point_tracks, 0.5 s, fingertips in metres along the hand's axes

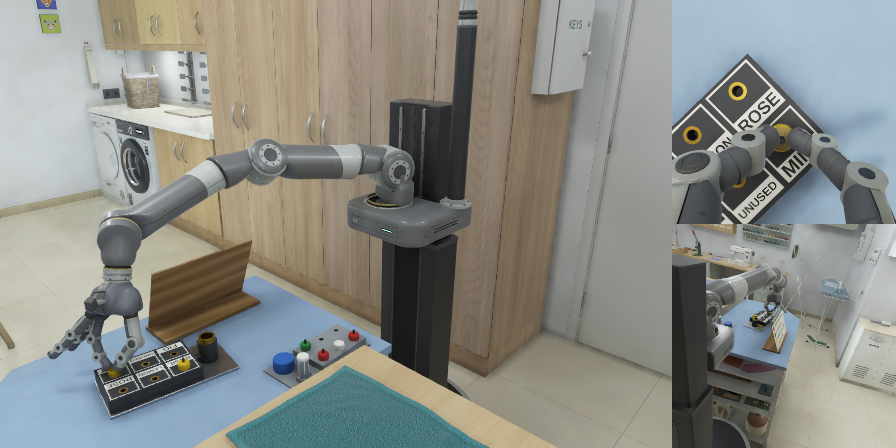R -488 297 1127, -6 100 1, -98 -6 19, 6, tips 0 -16 176, 30 121 160, 0 13 179, -30 124 157. Base. Camera 737, -1 -94 -34
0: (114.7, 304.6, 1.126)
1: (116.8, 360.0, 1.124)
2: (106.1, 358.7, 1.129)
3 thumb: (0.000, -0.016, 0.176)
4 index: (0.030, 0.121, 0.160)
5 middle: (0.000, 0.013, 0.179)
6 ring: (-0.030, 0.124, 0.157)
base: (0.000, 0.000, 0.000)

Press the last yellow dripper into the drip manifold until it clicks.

0: (116.7, 314.9, 1.133)
1: (118.0, 369.8, 1.133)
2: (109.8, 368.8, 1.137)
3 thumb: (0.000, -0.002, 0.170)
4 index: (0.030, 0.111, 0.168)
5 middle: (0.000, -0.011, 0.167)
6 ring: (-0.030, 0.112, 0.167)
